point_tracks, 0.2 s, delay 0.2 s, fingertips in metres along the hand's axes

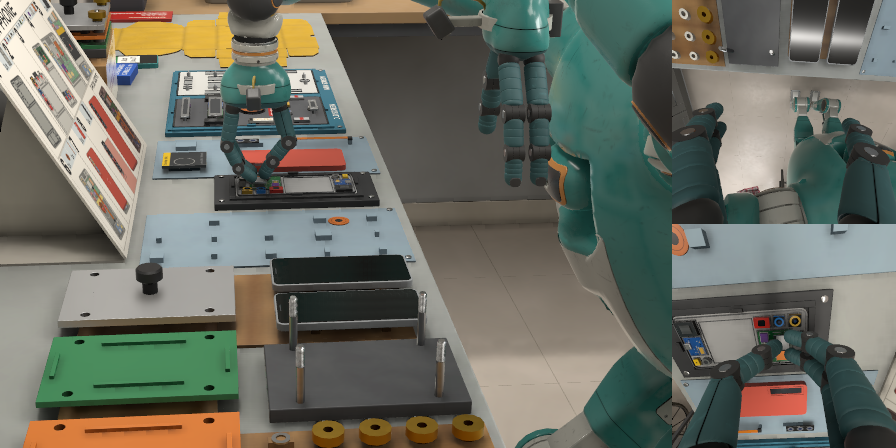R -105 -74 1492, -1 92 38, -100 2 -8, 1, tips 0 -10 145, 12 8 147, -12 7 147. L 159 -76 1050, -1 92 38, -11 -38 92, 126, tips 0 75 145, 12 -74 147, -12 -74 147. Base. Camera 526, 1 -93 -38
0: (254.5, 80.0, 1.446)
1: (264.1, 167.5, 1.492)
2: (248.2, 167.8, 1.491)
3 thumb: (0.000, -0.010, 0.145)
4 index: (0.012, 0.008, 0.147)
5 middle: (-0.012, 0.007, 0.147)
10: (514.3, 14.4, 1.004)
11: (486.8, 119.0, 1.117)
12: (525.6, 167.9, 0.983)
13 thumb: (0.000, 0.075, 0.145)
14 index: (0.012, -0.074, 0.147)
15 middle: (-0.012, -0.074, 0.147)
base: (0.000, 0.000, 0.000)

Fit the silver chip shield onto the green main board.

0: (254.6, 82.9, 1.447)
1: (263.7, 170.2, 1.494)
2: (248.6, 170.5, 1.492)
3 thumb: (0.000, -0.004, 0.142)
4 index: (0.012, 0.004, 0.145)
5 middle: (-0.012, 0.002, 0.145)
10: (514.2, 14.8, 1.004)
11: (486.7, 119.3, 1.117)
12: (525.5, 168.3, 0.983)
